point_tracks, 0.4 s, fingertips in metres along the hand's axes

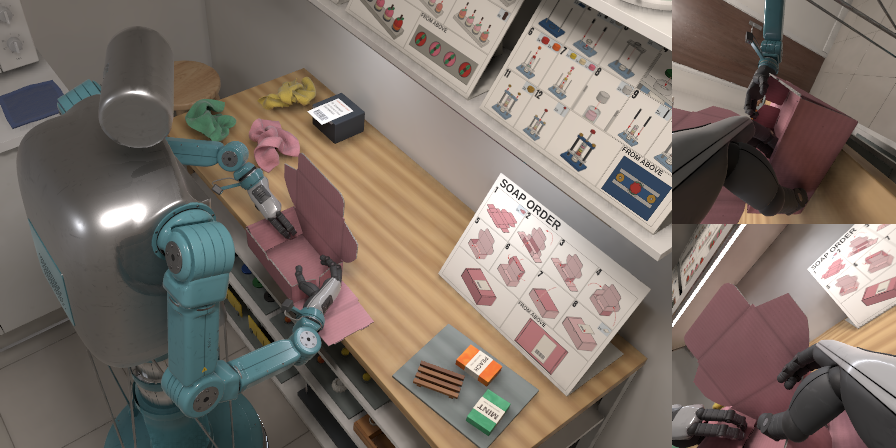R -57 100 1707, -39 -60 69, 91 -35 21, 46, tips 18 17 124, 21 78 125, 6 78 125. L -136 7 1850, 40 57 72, -50 -53 69, 44, tips 16 -20 124, 21 -78 125, 4 -79 125. Base. Camera 2170, 2 -70 -72
0: (330.8, 299.4, 1.624)
1: (298.2, 270.1, 1.700)
2: (323.9, 260.1, 1.714)
3 thumb: (0.018, 0.017, 0.124)
4 index: (0.021, 0.078, 0.125)
5 middle: (0.006, 0.078, 0.125)
10: (259.8, 198.1, 1.764)
11: (276.4, 219.2, 1.872)
12: (287.6, 232.4, 1.828)
13 thumb: (0.016, -0.020, 0.124)
14 index: (0.021, -0.078, 0.125)
15 middle: (0.004, -0.079, 0.125)
base: (0.000, 0.000, 0.000)

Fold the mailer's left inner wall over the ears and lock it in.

0: (331.2, 301.0, 1.628)
1: (298.4, 271.6, 1.703)
2: (324.4, 261.6, 1.718)
3 thumb: (0.015, 0.016, 0.124)
5 middle: (0.004, 0.078, 0.125)
10: (261.5, 202.2, 1.761)
11: (275.7, 220.3, 1.873)
12: (286.1, 232.8, 1.841)
13 thumb: (0.016, -0.025, 0.124)
14 index: (0.021, -0.072, 0.125)
15 middle: (0.004, -0.075, 0.125)
